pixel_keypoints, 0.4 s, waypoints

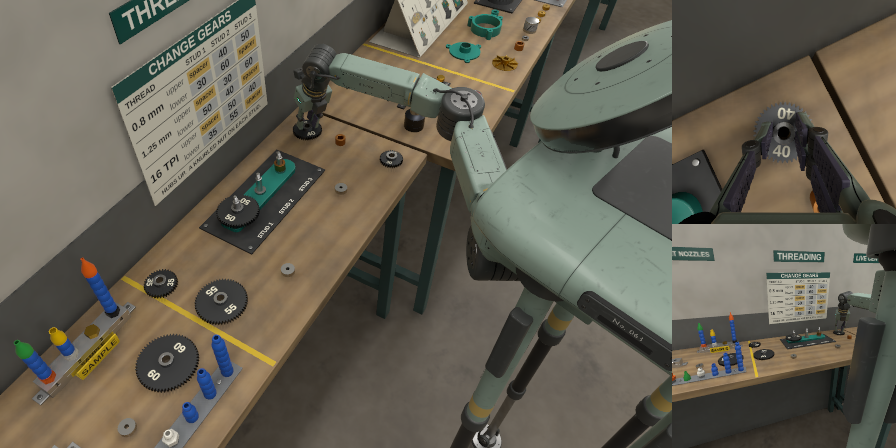R -82 -290 1545, -18 40 90, 84 -41 35, 28. Base. Camera 1015, 0 -65 -76

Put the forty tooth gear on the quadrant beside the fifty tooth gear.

R456299393444347400455339400 B500500500
